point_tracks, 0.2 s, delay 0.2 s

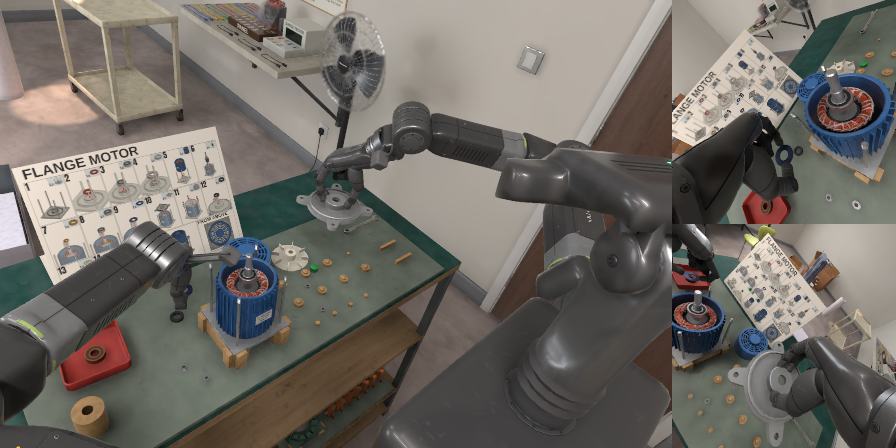R 1 -52 918, -17 77 62, -90 -38 22, 37, tips 15 21 124, 23 72 125, 6 74 126, -10 43 56, -22 42 51. L -275 123 803, -12 76 63, 19 65 -74, 17, tips 17 -24 106, 17 -68 108, 6 -45 66, -10 -42 59, -22 -41 53. Base. Camera 1664, 17 -76 -62
0: (346.1, 147.0, 0.844)
1: (347.8, 202.7, 0.912)
2: (323.2, 192.6, 0.924)
3: (0.015, 0.021, 0.124)
4: (0.023, 0.072, 0.125)
5: (0.006, 0.074, 0.126)
6: (-0.010, 0.043, 0.056)
7: (-0.022, 0.042, 0.051)
10: (175.8, 242.0, 0.727)
11: (181.9, 298.7, 0.789)
12: (183.2, 283.3, 0.816)
13: (0.017, -0.024, 0.106)
14: (0.017, -0.068, 0.108)
15: (0.006, -0.045, 0.066)
16: (-0.010, -0.042, 0.059)
17: (-0.022, -0.041, 0.053)
base: (0.000, 0.000, 0.000)

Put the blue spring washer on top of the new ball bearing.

0: (346.3, 146.7, 0.843)
1: (344.8, 201.1, 0.913)
2: (326.4, 193.6, 0.922)
3: (0.016, 0.041, 0.119)
4: (0.023, 0.063, 0.123)
5: (0.006, 0.063, 0.122)
6: (-0.010, 0.043, 0.055)
10: (200.1, 209.7, 0.704)
11: (206.3, 270.1, 0.768)
12: (206.9, 256.6, 0.793)
13: (0.017, -0.026, 0.105)
14: (0.018, -0.063, 0.107)
16: (-0.010, -0.042, 0.058)
